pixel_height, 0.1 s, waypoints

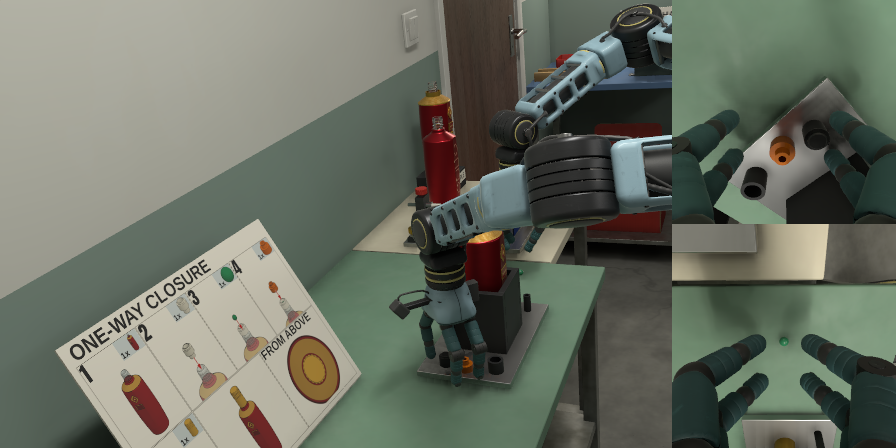R 273 603 1392, -1 100 -1, 90 0 -44, 27, tips 19 -22 131, 19 22 131, -19 22 131, -19 -22 131. L 94 639 1049, 0 100 0, -32 0 95, 71, tips 19 44 131, 19 -43 131, -19 -44 131, -19 44 131. Base. Camera 673, -5 35 94, 99 14 0

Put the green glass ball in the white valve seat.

R520242060496500502501t500500500i500500500m500501500r500500500 L453360034500499500499t500500500i500500500m500500500r500500500 B501500500
